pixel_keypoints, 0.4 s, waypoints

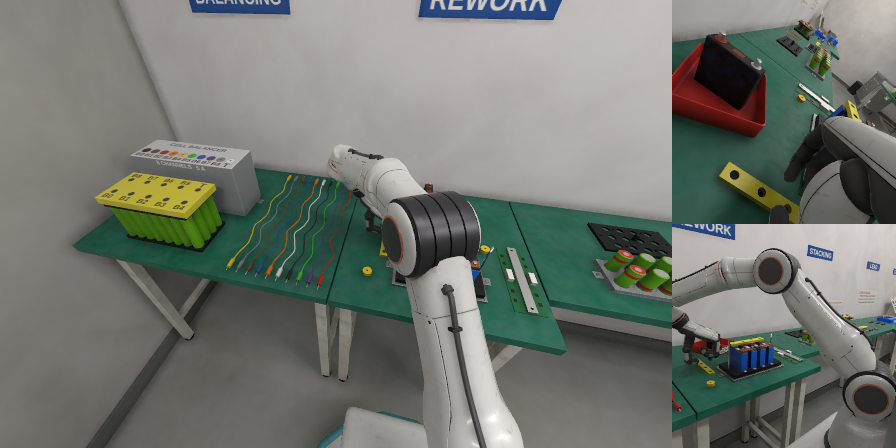R 167 36 861, 4 75 66, 97 14 -21, 19, tips 24 38 155, 24 95 157, 9 62 105, -14 57 94, -30 55 85. Base. Camera 626, 0 -74 -67

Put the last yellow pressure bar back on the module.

R553480519545520516554523519t500500500i500500500m500500500r500500500l500500500
